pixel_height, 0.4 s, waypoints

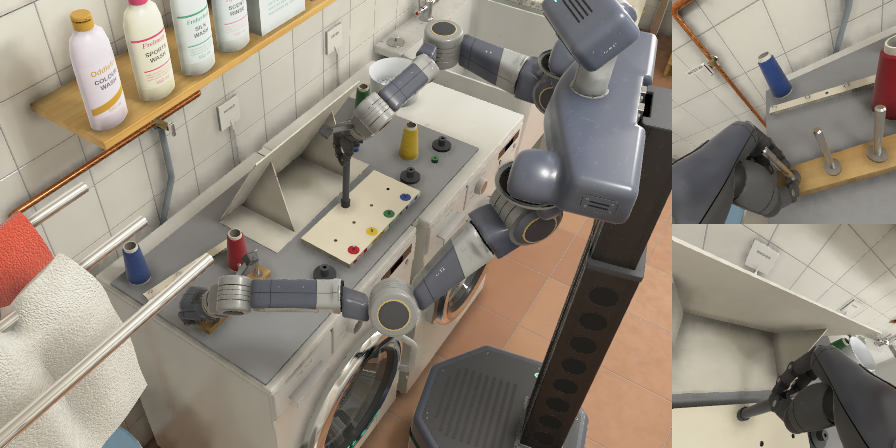R 24 1046 1300, 0 100 0, -39 0 92, 0, tips 23 43 122, 23 53 124, 1 60 124, -10 43 56, -22 42 51. L -280 1184 928, 4 98 21, 91 5 -42, 8, tips 15 -30 124, 15 -63 126, 6 -44 74, -10 -41 66, -21 -39 60. Base. Camera 1229, 0 70 72, 100 0 0

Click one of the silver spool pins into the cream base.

R346158185500501499500t496519491i498491496m505488495r500499500l501499500 L208313047500500500499t500500500i500500500m500500500r500500500l500500500 B500500500
